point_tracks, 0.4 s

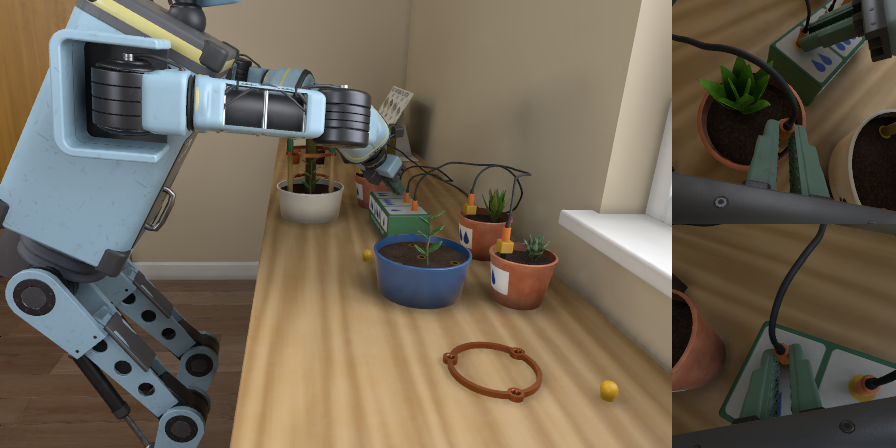R 155 -90 1328, 50 53 68, 66 27 -70, 11. L 68 -180 1448, 41 85 -32, -78 14 -61, 11. Base. Camera 418, 3 -95 -32
0: (374.8, 158.4, 1.247)
1: (391.8, 186.3, 1.339)
2: (400.8, 189.0, 1.317)
10: (341.5, 123.5, 1.486)
11: (355.3, 158.3, 1.438)
12: (363.6, 157.6, 1.457)
base: (0.000, 0.000, 0.000)

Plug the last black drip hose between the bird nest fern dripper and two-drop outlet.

0: (374.8, 156.7, 1.246)
1: (393.4, 185.2, 1.334)
2: (399.3, 187.0, 1.320)
10: (341.7, 122.1, 1.485)
11: (356.9, 156.8, 1.440)
12: (362.3, 156.3, 1.452)
